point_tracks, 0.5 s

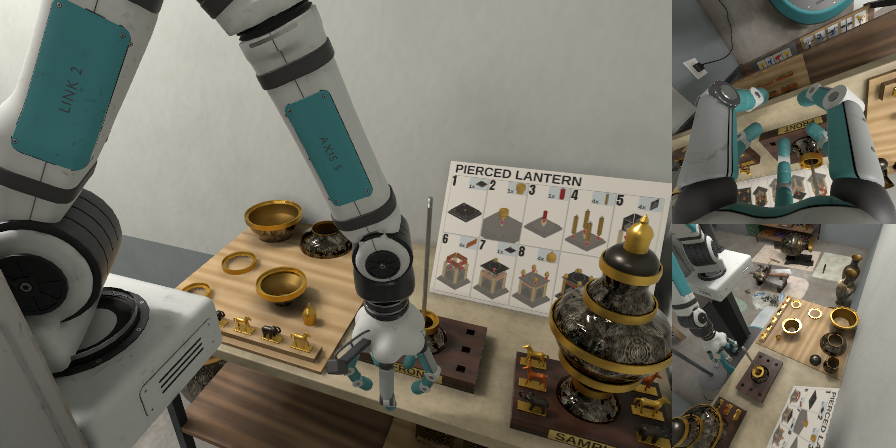R 85 232 682, 12 82 56, 17 -57 80, 63, tips 0 -42 147, 37 -12 147, 23 31 147, -22 31 147, -36 -12 147. Base. Camera 641, -5 -88 -48
0: (386.9, 320.3, 0.615)
1: (389.2, 400.0, 0.649)
2: (393.3, 353.8, 0.715)
3: (0.000, -0.042, 0.147)
4: (0.037, -0.012, 0.147)
5: (0.023, 0.031, 0.147)
6: (-0.022, 0.031, 0.147)
7: (-0.036, -0.012, 0.147)
base: (0.000, 0.000, 0.000)

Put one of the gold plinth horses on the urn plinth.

0: (336.4, 283.4, 0.690)
1: (339.7, 352.6, 0.728)
2: (344.1, 327.2, 0.776)
3: (0.000, -0.028, 0.147)
4: (0.024, -0.007, 0.146)
5: (0.015, 0.020, 0.146)
6: (-0.015, 0.021, 0.146)
7: (-0.024, -0.008, 0.146)
